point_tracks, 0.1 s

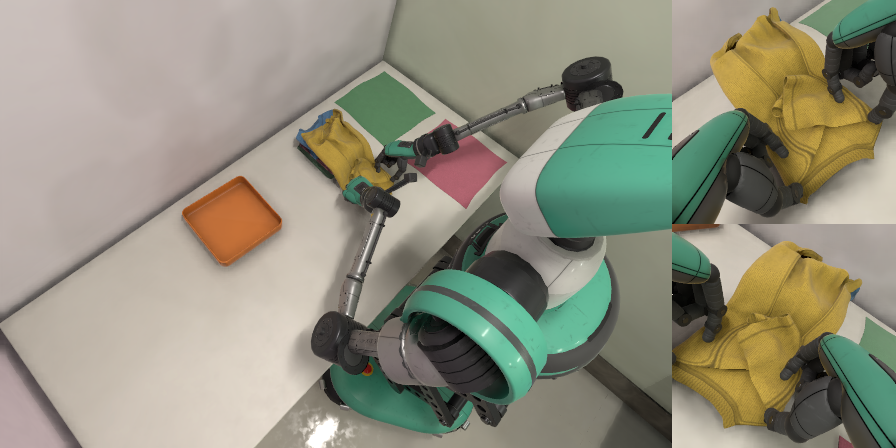R 151 -153 1195, -22 60 77, -82 -54 19, 22, tips 15 21 125, 15 73 125, 7 43 74, -10 40 66, -21 39 59. L 82 -71 1146, 10 33 94, 58 75 -33, 19, tips 15 -23 125, 15 -70 125, 6 -44 75, -10 -41 66, -21 -39 59. Base. Camera 992, 10 -46 -88
0: (398.6, 142.6, 1.103)
1: (390.6, 176.2, 1.191)
2: (379.1, 169.1, 1.199)
3: (0.015, 0.021, 0.125)
4: (0.015, 0.073, 0.125)
5: (0.007, 0.043, 0.074)
6: (-0.010, 0.040, 0.066)
7: (-0.021, 0.039, 0.059)
10: (361.7, 180.4, 1.033)
11: (367.4, 203.3, 1.139)
12: (359.3, 193.6, 1.152)
13: (0.015, -0.023, 0.125)
14: (0.015, -0.070, 0.125)
15: (0.006, -0.044, 0.075)
16: (-0.010, -0.041, 0.066)
17: (-0.021, -0.039, 0.059)
base: (0.000, 0.000, 0.000)

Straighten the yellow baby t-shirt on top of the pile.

0: (398.5, 142.8, 1.104)
1: (390.5, 176.4, 1.192)
2: (378.9, 169.3, 1.200)
3: (0.015, 0.022, 0.125)
7: (-0.021, 0.039, 0.060)
10: (361.7, 180.7, 1.035)
11: (367.4, 203.5, 1.141)
12: (359.3, 193.8, 1.154)
13: (0.015, -0.024, 0.124)
14: (0.014, -0.071, 0.126)
